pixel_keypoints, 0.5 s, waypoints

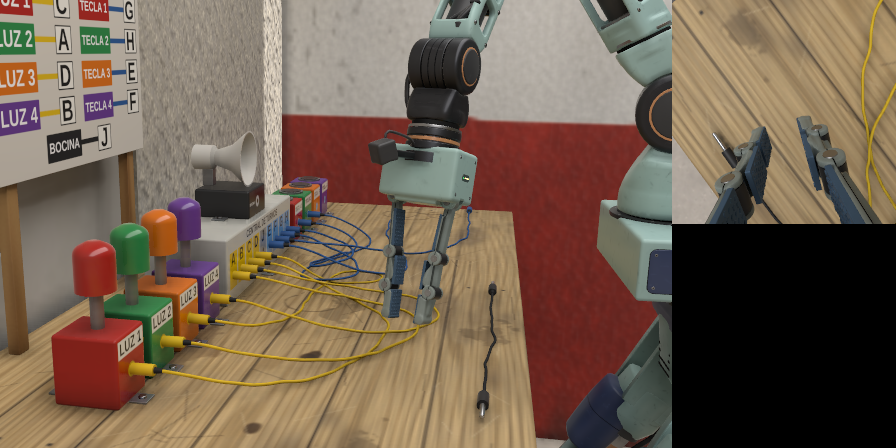R 85 92 923, -15 99 0, -84 -13 53, 30. Base. Camera 1205, 1 -98 -22

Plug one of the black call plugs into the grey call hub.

R650509493667665497624661479 B500500500
